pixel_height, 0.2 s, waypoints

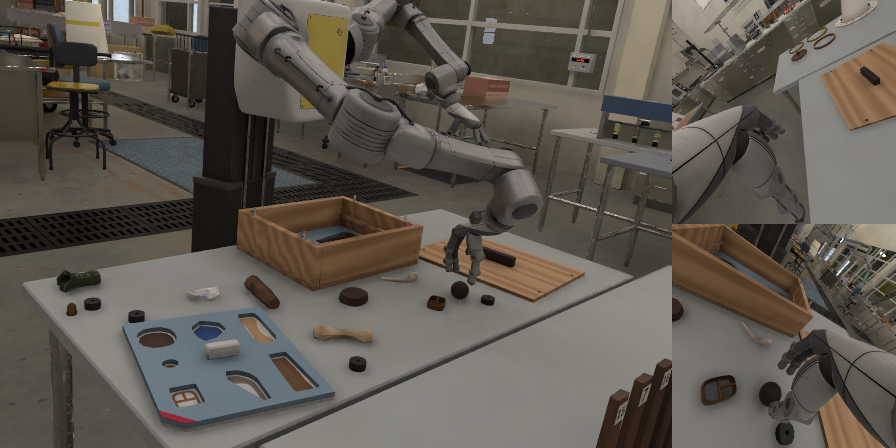R 321 468 1243, -1 100 2, -37 -2 93, 51, tips 13 17 134, 26 85 136, 6 85 136, -11 44 71. L 422 315 1876, 0 100 0, -90 0 44, 104, tips 9 10 133, 25 -112 135, 6 -113 135, -11 -113 131. Base. Camera 529, 3 30 95, 99 -10 0

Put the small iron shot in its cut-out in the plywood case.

R461273056500500500501t500500500i500500500m500500500r500500500 L461151214 B500500500
